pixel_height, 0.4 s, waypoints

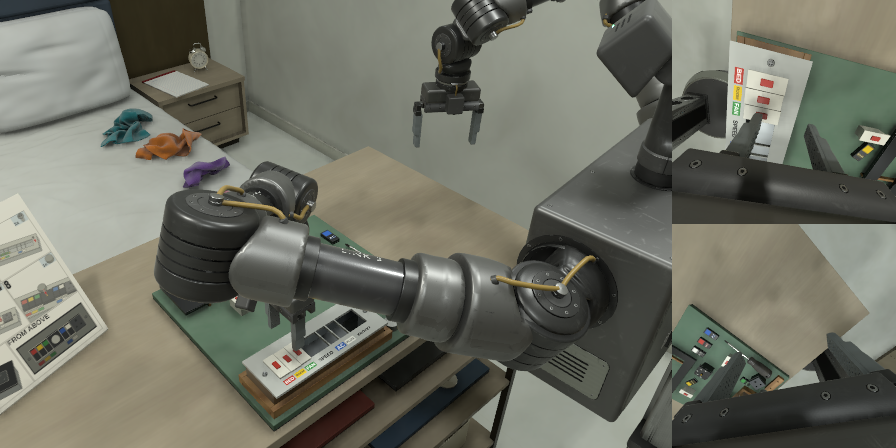R 232 596 1133, 0 100 0, 99 0 12, 110. L -85 755 729, 0 100 0, -66 0 75, 58. Base. Camera 848, 0 59 81, 100 0 0

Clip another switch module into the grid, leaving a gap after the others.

R443138251500500500500 L238289068 B500500500
